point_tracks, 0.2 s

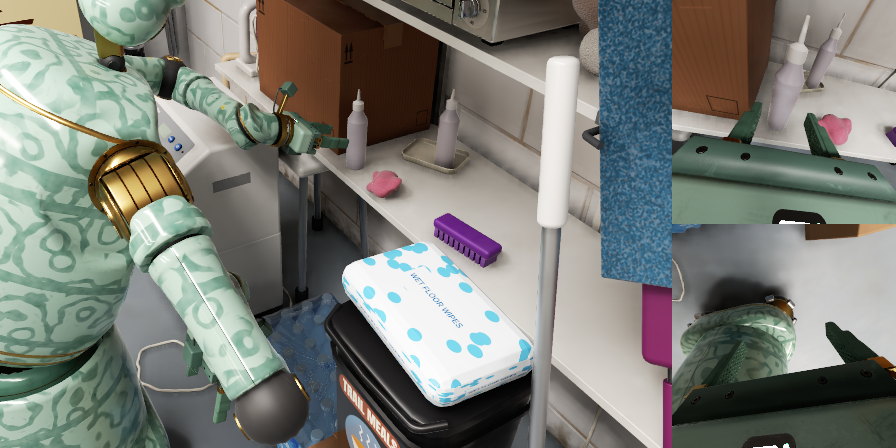R -226 291 1214, -20 86 48, 52 50 -69, 110. L -4 -187 1491, 80 1 59, 50 51 -70, 60. Camera 1414, 2 -81 -58
0: (212.9, 336.7, 1.157)
1: (190.5, 366.5, 1.259)
2: (220.3, 416.6, 1.170)
10: (285.6, 130.0, 1.420)
11: (342.8, 143.3, 1.464)
12: (324.0, 127.5, 1.519)

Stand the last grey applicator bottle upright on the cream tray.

0: (213.0, 336.8, 1.157)
1: (190.6, 366.5, 1.259)
2: (220.3, 416.6, 1.170)
10: (299.8, 130.1, 1.432)
11: (355.6, 142.1, 1.480)
12: (335.1, 126.9, 1.534)
